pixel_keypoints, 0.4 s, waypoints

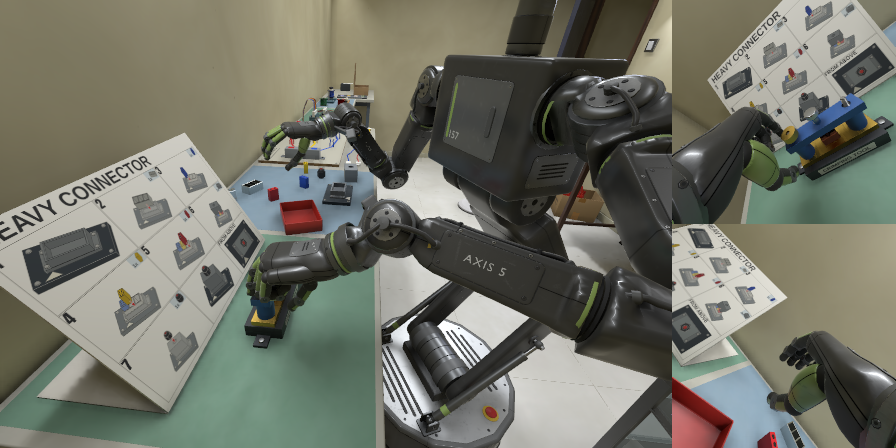R -154 -171 806, -59 75 30, -72 -33 -61, 51, tips 15 14 124, 21 80 126, 4 80 125, -12 81 122, -27 83 110. L -95 114 469, -37 78 50, 93 37 10, 31, tips 14 -18 124, 15 -84 125, 6 -44 71, -10 -41 63, -22 -39 57. Base. Camera 427, 2 -86 -51

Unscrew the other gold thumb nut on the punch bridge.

R467348500454414503430394496t500500500i500500500m500502500r500500500 L487509538475601533449586535t500501500i501510499m500500502r500500503l500500502 B500500501
